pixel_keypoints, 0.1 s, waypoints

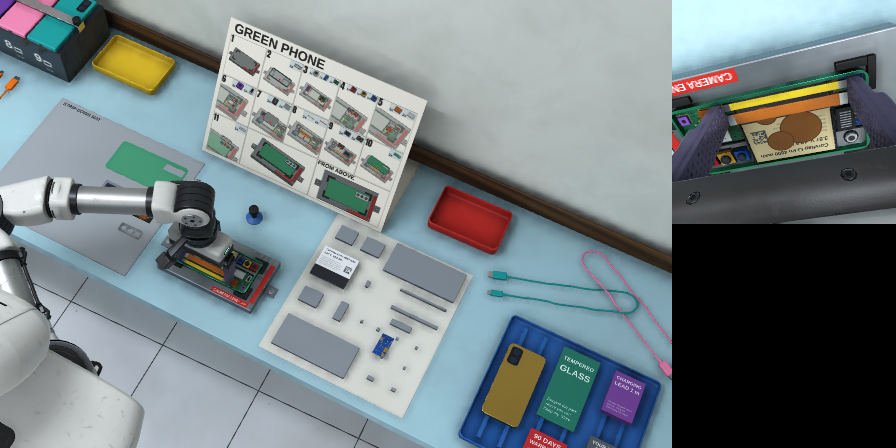R -252 79 1791, -4 51 86, -89 -42 20, 98. Base. Camera 1627, 4 -50 -86

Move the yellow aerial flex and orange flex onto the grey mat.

R364512499394577499344541499 B500500500
